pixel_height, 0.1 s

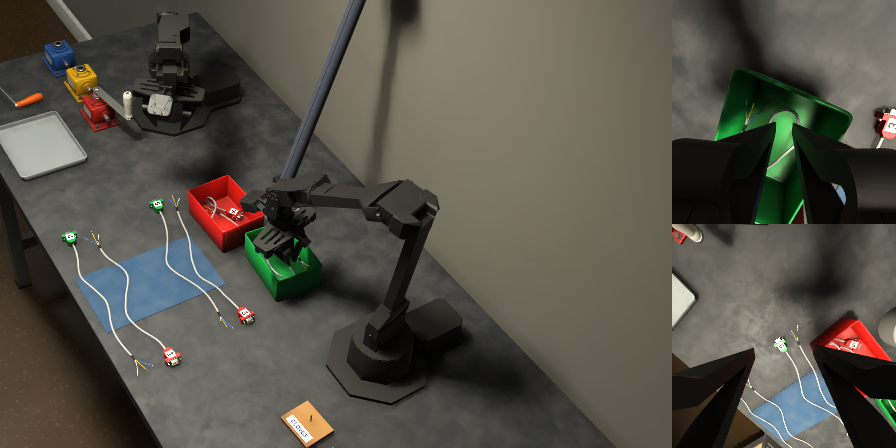R -261 1288 1600, -6 100 3, 100 6 -7, 53. L 26 1413 1329, 13 99 4, -65 12 -75, 15. Camera 1495, 6 70 71, 100 -9 0

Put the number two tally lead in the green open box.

R168124207500500500500 L289245126498495501513
